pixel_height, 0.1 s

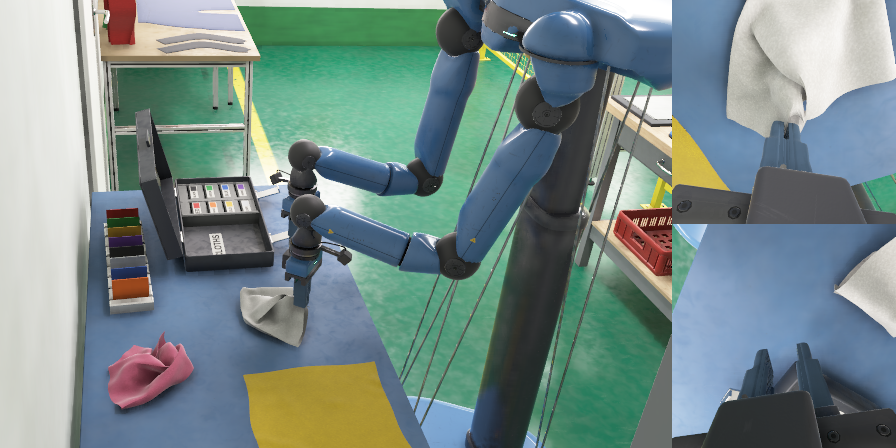R -11 1000 1651, 0 100 0, -53 0 -85, 26. L 5 1029 1439, -1 100 0, 36 0 93, 2. Base. Camera 1102, 4 50 87, 100 -8 0

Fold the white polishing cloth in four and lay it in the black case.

R298238102 L300297093500496500502 B500500500
